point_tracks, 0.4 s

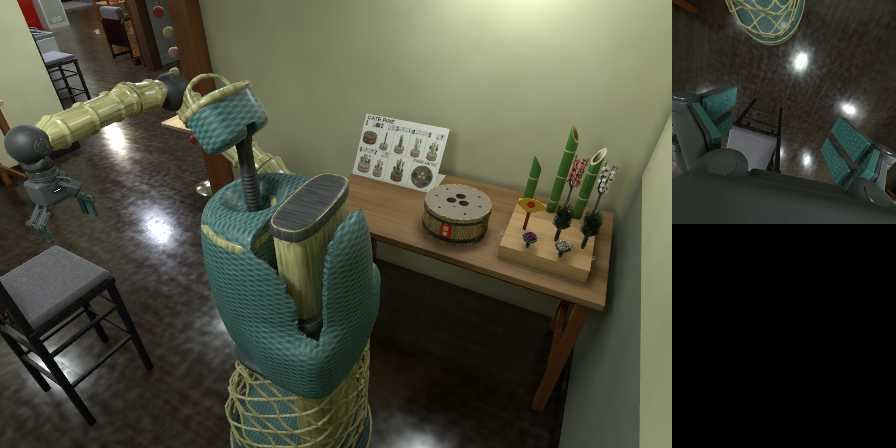R -683 7 1095, 3 80 59, -46 54 -71, 112. Base. Camera 1020, -3 -80 -59
0: (48.6, 185.7, 1.024)
1: (90.9, 212.3, 1.141)
2: (44.6, 240.3, 1.048)
base: (0.000, 0.000, 0.000)

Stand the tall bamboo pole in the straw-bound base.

0: (49.2, 185.6, 1.024)
1: (91.3, 212.2, 1.142)
2: (45.1, 240.2, 1.048)
base: (0.005, 0.000, -0.193)
